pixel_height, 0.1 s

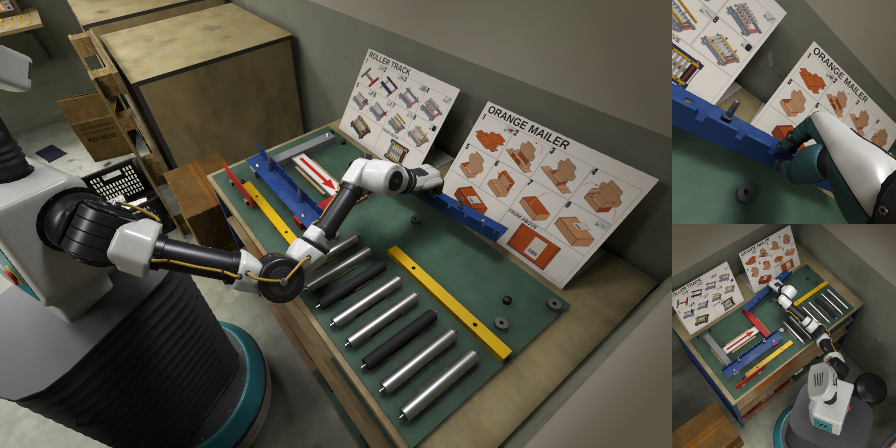R 198 649 705, 27 95 18, 78 -33 53, 0, tips 14 39 125, 23 51 126, 6 54 126, -10 40 59, -21 39 53. Base. Camera 757, -5 73 68, 100 6 0

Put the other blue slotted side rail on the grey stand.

R408182114500500500500t505527488i497488494m499487493r500501499l500500499 B500500500
